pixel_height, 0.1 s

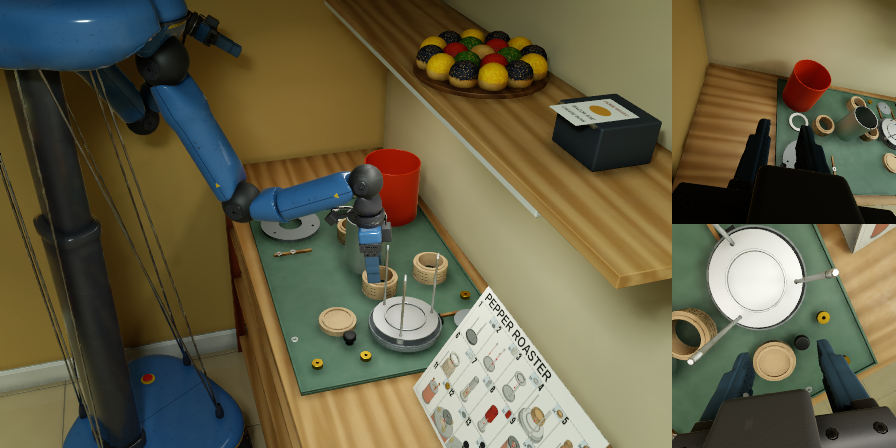R 98 949 1257, 12 99 -9, -8 -8 -99, 65. L -281 662 1915, 84 54 6, 15 -13 -98, 28. Base. Camera 1156, 1 55 84, 100 -1 0

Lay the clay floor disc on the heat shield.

R359281161504508505526 L235049494 B500500500
